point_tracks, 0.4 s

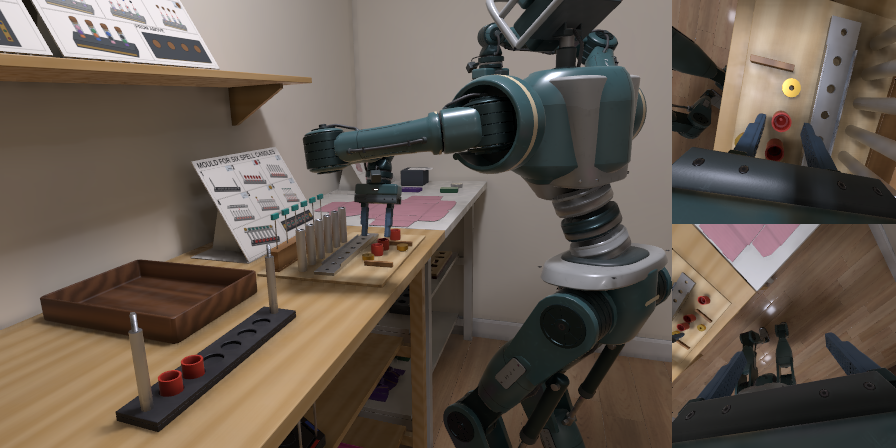R 440 -318 1413, 5 97 23, 80 -18 58, 110. L 101 21 1254, -6 100 -2, -92 -5 40, 50. Base. Camera 377, -5 -97 -23
0: (489.8, 68.0, 1.385)
1: (474.6, 112.9, 1.375)
2: (502.7, 110.7, 1.450)
10: (377.7, 183.9, 1.256)
11: (362.0, 230.4, 1.268)
12: (388.1, 231.9, 1.240)
base: (0.000, 0.000, 0.000)

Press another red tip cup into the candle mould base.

0: (489.8, 67.9, 1.385)
1: (474.6, 112.9, 1.375)
2: (502.6, 110.7, 1.450)
10: (377.7, 187.1, 1.258)
11: (362.2, 233.5, 1.270)
12: (388.2, 235.0, 1.242)
